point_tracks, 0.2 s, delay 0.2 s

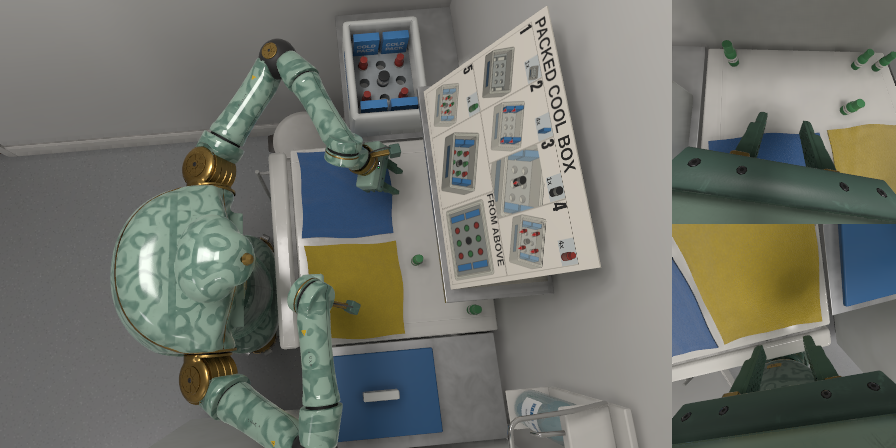R -48 186 1111, 0 21 98, 5 98 -21, 50. L 149 -108 1183, 64 27 72, -19 96 -20, 44. Base. Camera 1277, 0 -21 -98
0: (312.4, 299.6, 0.994)
1: (314.0, 287.2, 1.118)
2: (315.3, 317.2, 1.104)
10: (366.2, 162.5, 1.096)
11: (392.2, 192.0, 1.176)
12: (396.4, 167.9, 1.189)
base: (0.000, 0.000, 0.000)

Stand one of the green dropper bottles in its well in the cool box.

0: (312.3, 299.7, 0.994)
1: (314.0, 287.2, 1.118)
2: (315.3, 317.2, 1.104)
10: (382.6, 193.8, 1.101)
11: (406.3, 223.6, 1.179)
12: (412.5, 199.7, 1.192)
